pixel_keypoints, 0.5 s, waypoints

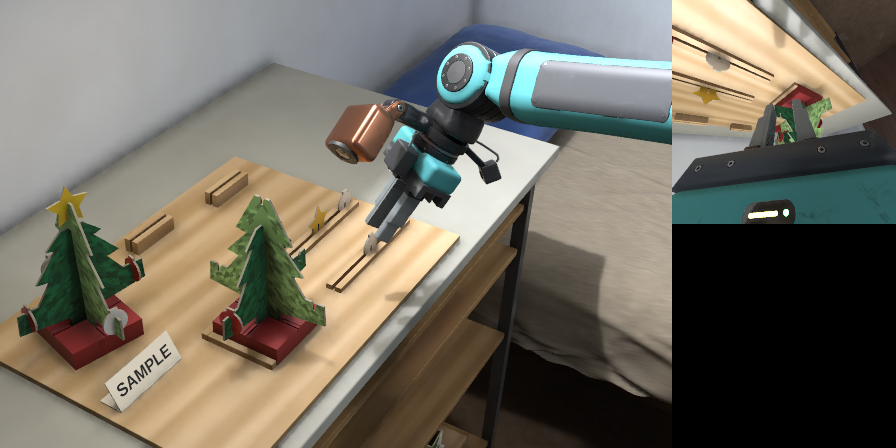R 58 1 1249, -53 78 34, 32 55 -77, 24. Camera 842, 1 -82 -57

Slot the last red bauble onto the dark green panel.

R600311649561419620586433633
